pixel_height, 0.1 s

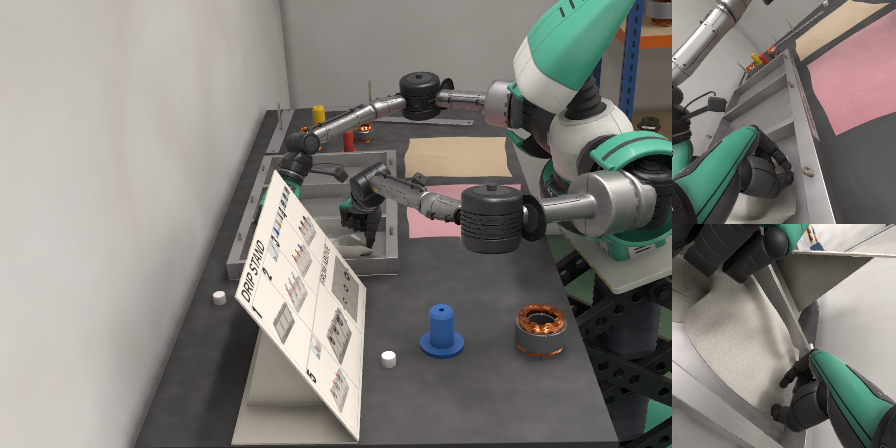R -198 826 1515, -44 90 2, -6 0 -100, 13, tips 13 26 125, 15 66 125, 7 43 73, -10 40 66, -22 40 59. L 9 826 1496, -1 100 4, 21 4 -98, 0, tips 14 -40 124, 17 -54 125, 7 -44 73, -10 -40 65, -21 -40 58. Base. Camera 845, -3 46 89, 100 7 0

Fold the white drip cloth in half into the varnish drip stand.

R271244012500500499491t502509498i501494499m500500500r500500500l501500500 L368240017500500500500t501500500i500500500m500500500r500500500l500500500 B500500500
